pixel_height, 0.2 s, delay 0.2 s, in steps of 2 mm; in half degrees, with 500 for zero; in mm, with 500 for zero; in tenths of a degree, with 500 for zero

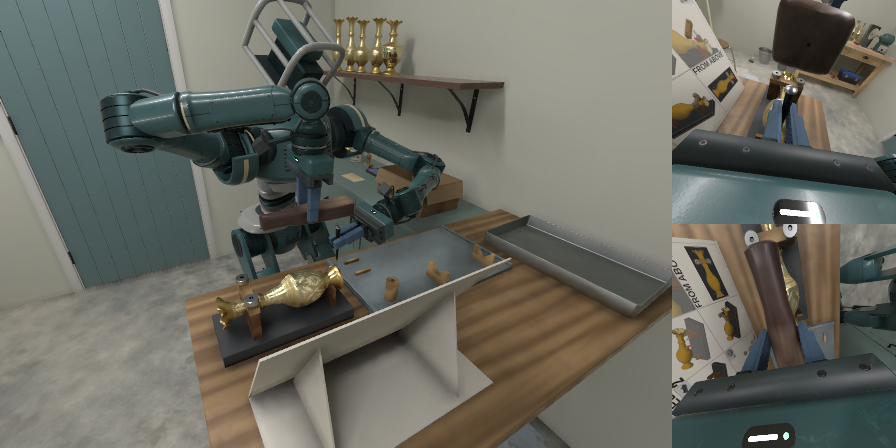R -52 269 569, -5 100 2, -47 -4 88, 38. L 8 362 608, -83 25 -51, -53 -4 85, 8. Base. Camera 1379, 1 46 89, 100 -2 0

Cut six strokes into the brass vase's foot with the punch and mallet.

R306181586500500499463 L336242507501500499492 B500500500
